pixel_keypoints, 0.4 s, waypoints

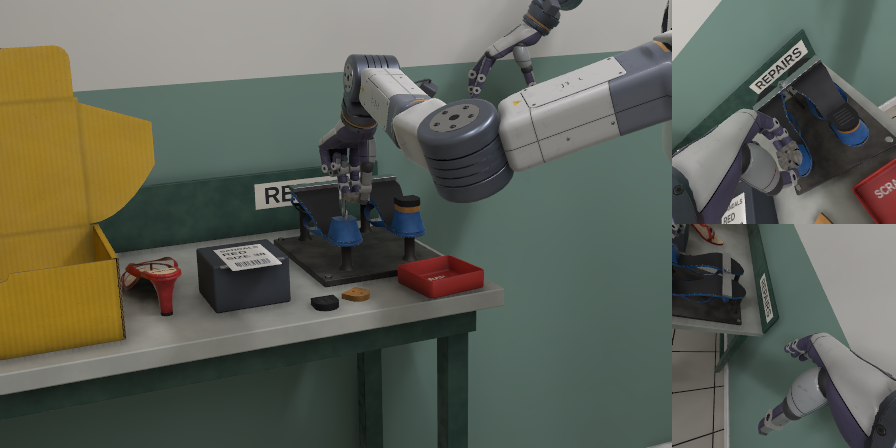R 328 -252 1828, 3 97 26, -97 -3 23, 96, tips 15 -12 123, 21 106 124, 4 106 125, -13 107 122, -28 104 102. L 34 -52 1526, 3 96 26, 37 23 -90, 33, tips 15 -21 124, 24 -69 125, 6 -68 125, -10 -40 60, -21 -40 54. Base. Camera 494, -3 -96 -26

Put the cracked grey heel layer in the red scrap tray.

R667212500697306500637306500 L571372480581486486564480473t501491499i499505499m500504499r500499497l500499498
